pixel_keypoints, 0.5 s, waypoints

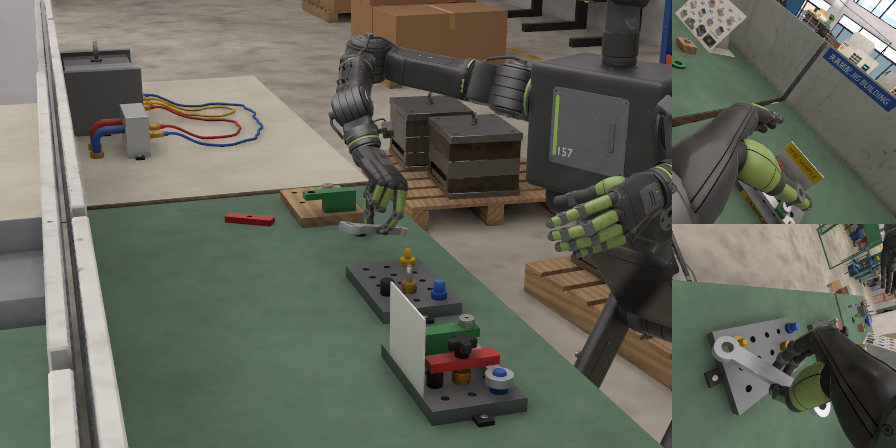R 75 2 1839, -22 97 11, 77 25 -59, 15, tips 16 30 125, 25 59 126, 6 60 125, -10 43 56, -22 42 51. L 305 -15 1397, -91 23 34, 26 -31 91, 96, tips 15 12 123, 21 -106 124, 4 -106 125, -13 -107 122, -28 -104 102. Base. Camera 710, -1 -94 -33

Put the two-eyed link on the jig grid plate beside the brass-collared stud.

R576414475563513476574515487t503517495i498490497m500493497r500500500l501499501 L809451500723464500718502500 B500500500
